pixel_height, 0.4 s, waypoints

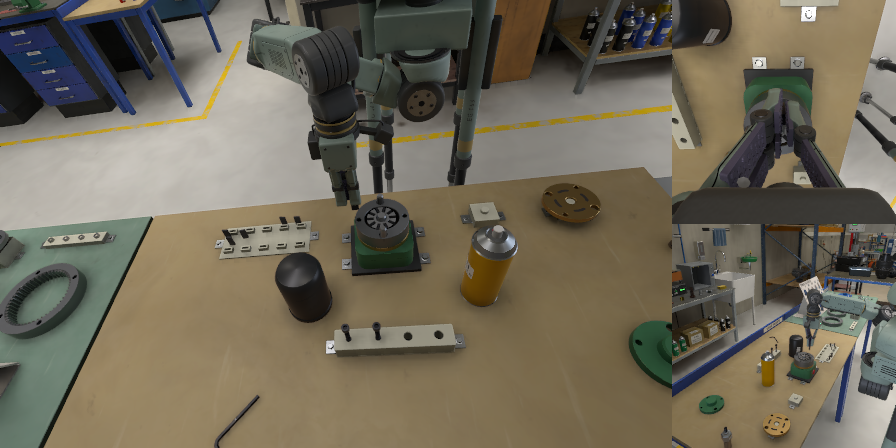R -45 440 451, -1 100 0, 2 0 100, 3. Base. Camera 600, -11 75 65, 99 15 0

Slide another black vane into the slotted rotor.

R362202145500498499497 B500500500
